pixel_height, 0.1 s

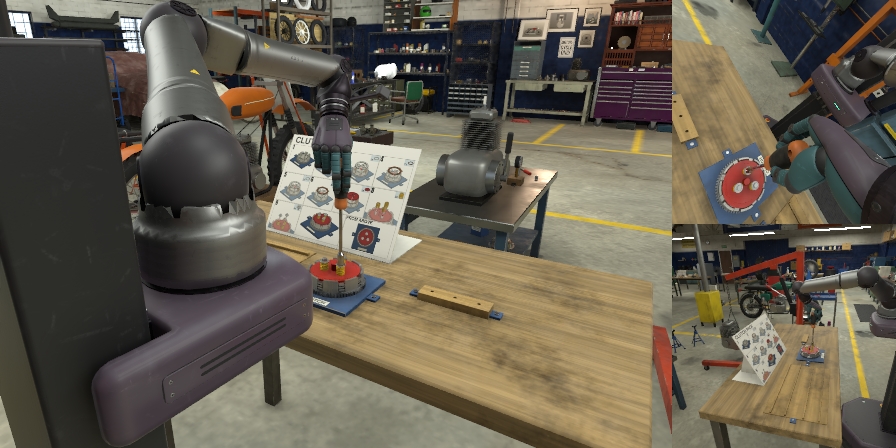R 11 248 913, 2 100 2, -3 2 -100, 25, tips 16 26 124, 23 65 125, 6 67 125, -10 43 56, -22 42 51. Base. Camera 489, 0 34 94, 100 0 0

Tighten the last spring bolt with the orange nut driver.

R341183241499538503485t502516496i499493498m501492497r500500500l501499500 B500500500
